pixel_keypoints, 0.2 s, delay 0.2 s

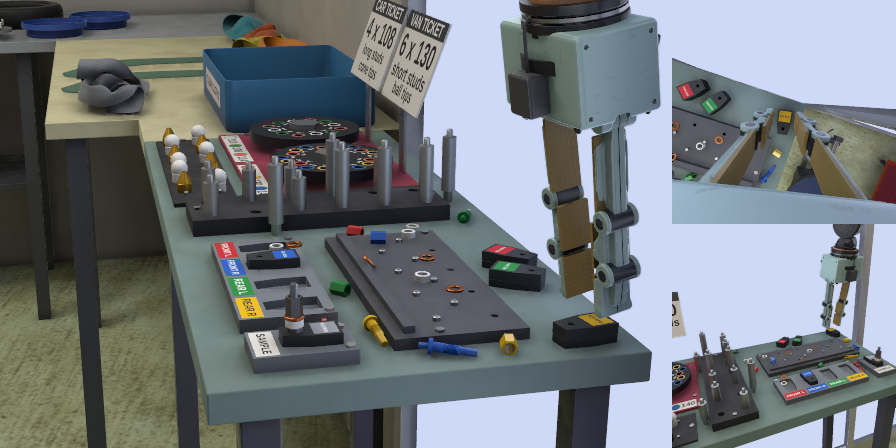R 235 50 1022, 15 92 36, 39 28 -88, 42. Camera 1208, 0 -96 -29

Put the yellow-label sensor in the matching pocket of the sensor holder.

R745398501736566500776599500
